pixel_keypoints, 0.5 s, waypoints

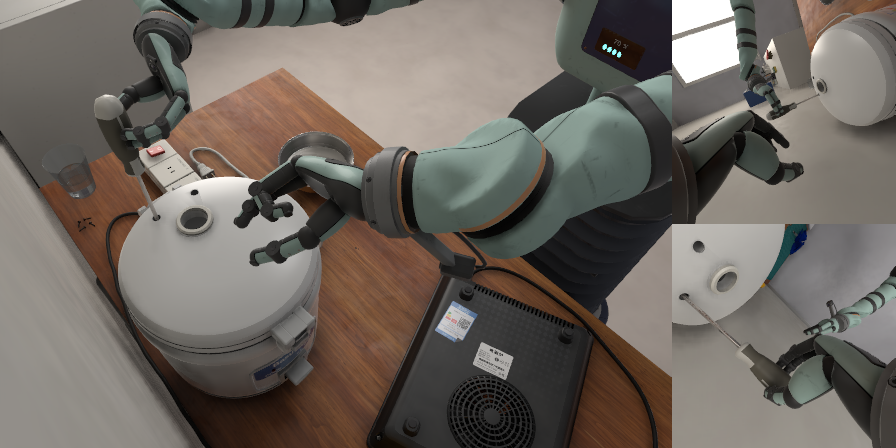R -227 -101 548, -58 70 -41, 81 48 -33, 23, tips 14 20 105, 20 56 106, 5 56 105. L -68 9 430, -81 56 16, 41 74 -54, 15, tips 13 -20 104, 13 -59 105, 5 -37 62. Camera 778, 1 -59 -80

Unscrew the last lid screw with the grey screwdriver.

R384292442277350489284375490t503517496i499490497m499492497 L535389500424535503412494497t500500500i500500500m500500500
